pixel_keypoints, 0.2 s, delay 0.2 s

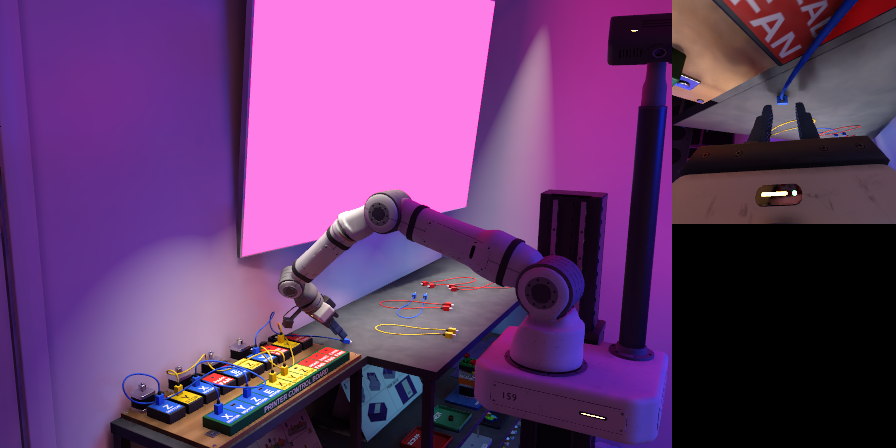R 9 311 1761, 57 69 45, -48 -16 86, 31. Base. Camera 654, 0 -98 -18

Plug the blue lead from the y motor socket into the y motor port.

R484625507511670505503662505 B500500500
